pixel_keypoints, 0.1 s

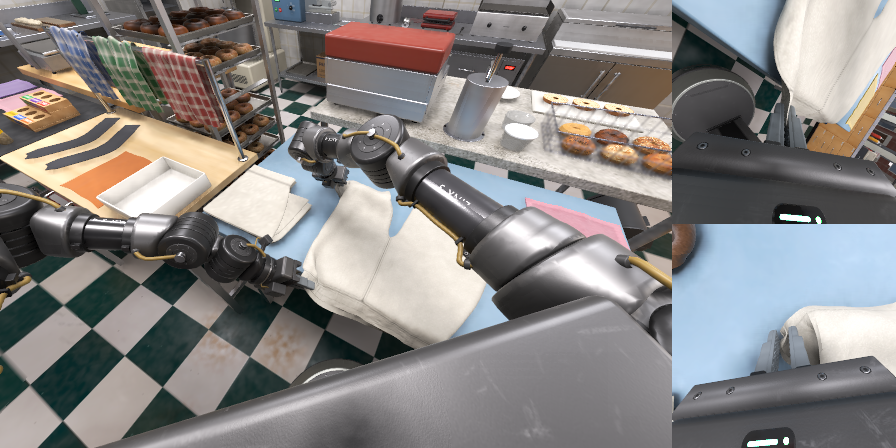R 12 -153 829, 30 12 94, 93 19 -32, 15. L -71 158 572, 66 43 62, 75 -37 -55, 3. Base. Head -14 52. Camera 1412, 0 -62 -78

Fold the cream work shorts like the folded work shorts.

R492422506501438502506439505 L433570501474589505469591497 B500500500
